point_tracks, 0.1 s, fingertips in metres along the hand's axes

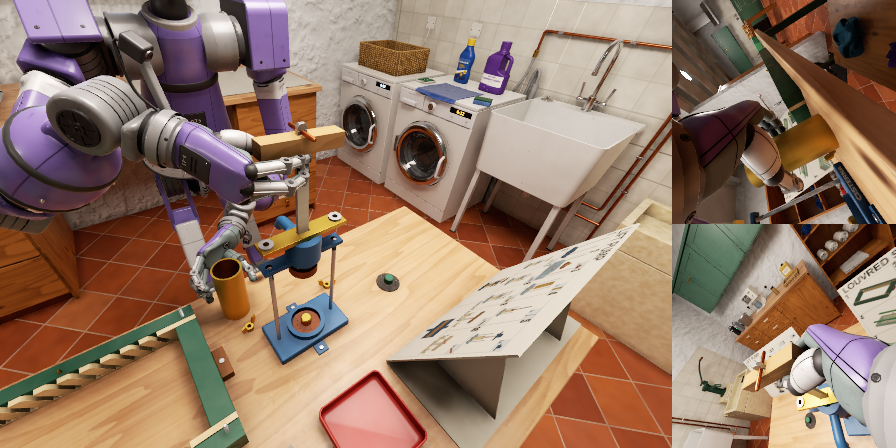R -48 -80 385, 80 -14 58, 48 73 -48, 0, tips 11 39 123, 23 51 125, 6 55 125, -10 43 55. L -217 127 618, 58 62 -53, 80 -34 49, 76, tips 15 -1 125, 21 -92 125, 4 -92 125, -12 -93 122. Base. Camera 572, 5 -78 -63
0: (198.1, 162.3, 0.315)
1: (294.6, 155.4, 0.390)
2: (301.1, 165.3, 0.380)
3 thumb: (0.011, 0.039, 0.123)
4 index: (0.023, 0.051, 0.125)
5 middle: (0.006, 0.055, 0.125)
6 ring: (-0.010, 0.043, 0.055)
10: (208.8, 246.2, 0.681)
11: (251.7, 274.8, 0.642)
12: (206.2, 295.4, 0.595)
13 thumb: (0.015, -0.001, 0.125)
14 index: (0.021, -0.092, 0.125)
15 middle: (0.004, -0.092, 0.125)
16 ring: (-0.012, -0.093, 0.122)
base: (0.000, 0.000, 0.000)

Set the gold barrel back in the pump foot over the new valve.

0: (196.8, 159.4, 0.313)
1: (294.0, 153.1, 0.388)
2: (300.5, 163.0, 0.379)
3 thumb: (0.030, 0.079, 0.097)
4 index: (0.018, 0.031, 0.114)
5 middle: (0.005, 0.030, 0.107)
6 ring: (-0.010, 0.043, 0.056)
10: (208.6, 245.9, 0.681)
11: (250.6, 274.9, 0.641)
12: (207.0, 294.6, 0.596)
13 thumb: (0.015, -0.003, 0.125)
14 index: (0.021, -0.088, 0.125)
15 middle: (0.004, -0.089, 0.125)
16 ring: (-0.012, -0.090, 0.122)
